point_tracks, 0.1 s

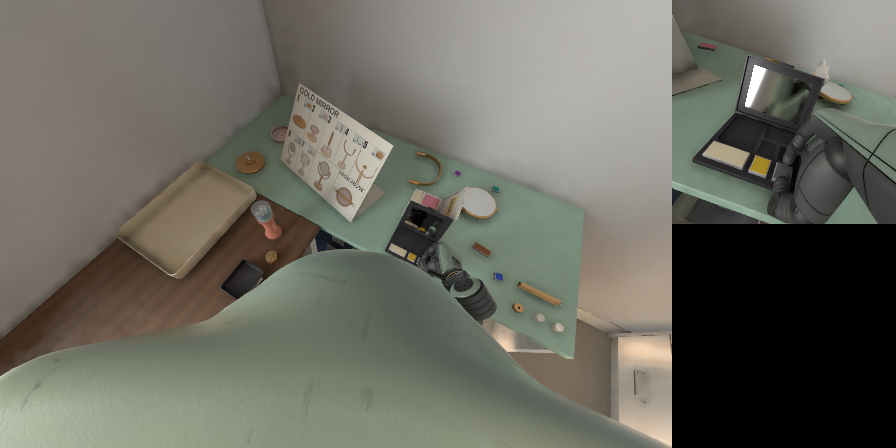R 282 125 742, -29 28 91, 58 -71 40, 9, tips 22 35 129, 24 74 131, 8 54 76, -13 52 67. Base. Camera 719, 0 -48 -88
0: (447.9, 255.4, 0.632)
1: (418.8, 264.5, 0.736)
2: (422.6, 257.5, 0.748)
3: (0.022, 0.035, 0.129)
4: (0.024, 0.074, 0.131)
5: (0.008, 0.054, 0.076)
6: (-0.013, 0.052, 0.067)
base: (0.000, 0.000, 0.000)

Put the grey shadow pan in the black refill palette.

0: (447.7, 255.4, 0.633)
1: (418.6, 264.7, 0.736)
2: (422.5, 257.4, 0.749)
3: (0.022, 0.034, 0.129)
4: (0.024, 0.075, 0.131)
5: (0.008, 0.053, 0.077)
